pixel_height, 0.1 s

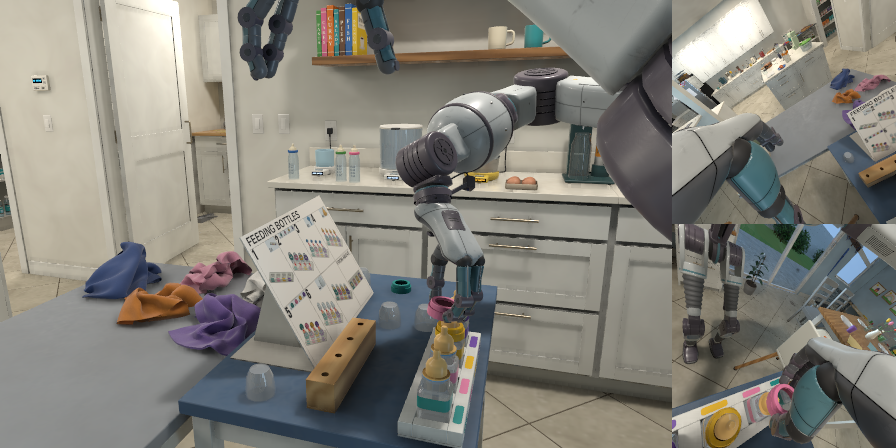R 184 357 825, -14 99 6, 33 11 -94, 47, tips 21 23 153, 30 90 154, 6 90 154. L -13 -32 601, 0 100 0, 96 0 -29, 119, tips 22 14 152, 30 -130 154, 6 -130 154. Base. Camera 535, 0 25 97, 100 2 0

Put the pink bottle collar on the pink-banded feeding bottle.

R447317154499500500485t501518497i499488498m500494499 L323059568 B500500500
